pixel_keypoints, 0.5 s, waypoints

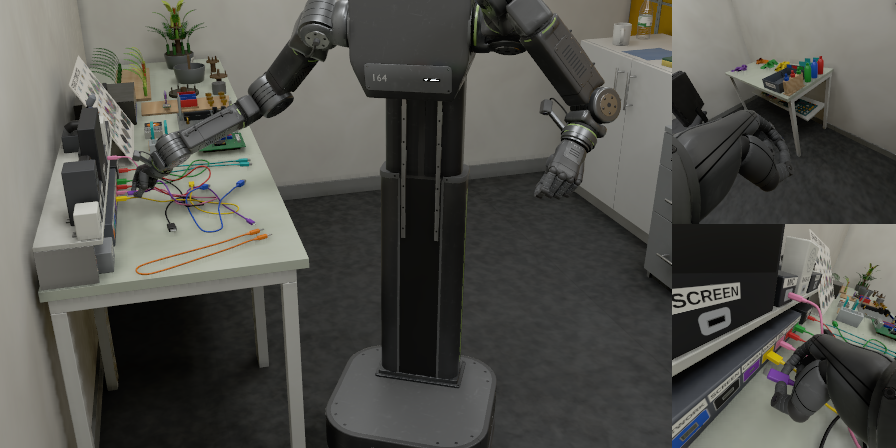R -530 -75 2082, -44 87 23, -39 -41 82, 1, tips 14 28 91, 16 46 91, 5 38 53, -8 35 47, -18 35 43. L 370 -51 1464, -47 76 45, 19 -41 89, 0, tips 14 -36 90, 16 -46 91, 5 -37 57, -8 -35 51, -18 -34 46. Base. Camera 827, -3 -91 -41

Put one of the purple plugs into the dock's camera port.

R310415503294475508293472505t504526482i506477481m500500500r500499501l500500500 L737379500t500498499i500501499 B500500500
